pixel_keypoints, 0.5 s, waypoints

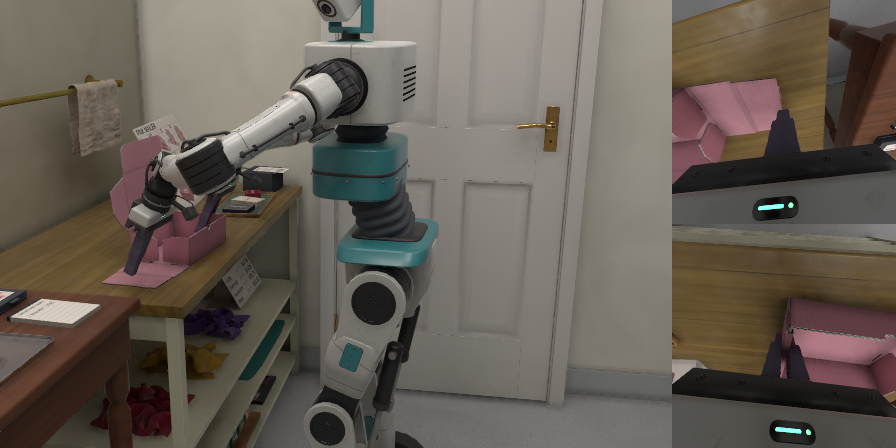R -369 12 2001, -43 84 34, -25 25 -93, 9. L -459 100 1634, -41 84 34, -25 26 -93, 0. Base. Camera 577, 1 -96 -26

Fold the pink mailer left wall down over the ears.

R383449504369503502365505506 L313505498293575498297571498 B500500500
